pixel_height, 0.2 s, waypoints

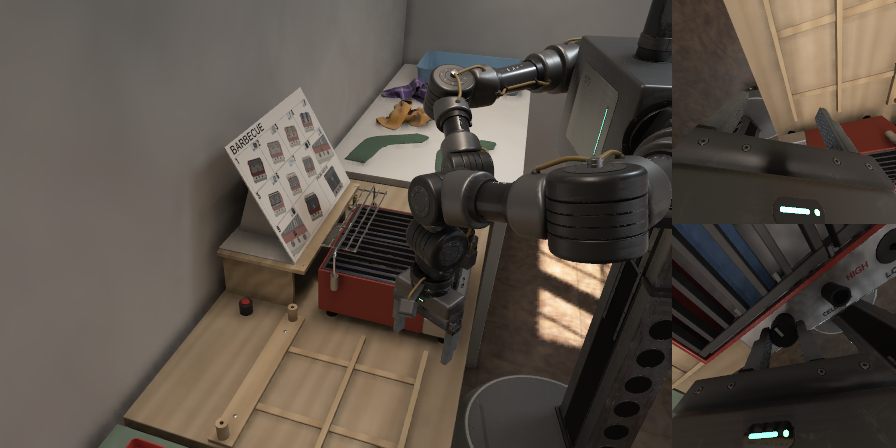R 264 753 935, 0 100 0, 69 0 73, 34. L 161 667 682, 0 100 0, -69 0 72, 94. Base. Camera 859, 1 53 85, 100 -2 0

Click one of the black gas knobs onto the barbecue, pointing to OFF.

R447290094500500500490 L421339193 B500500500
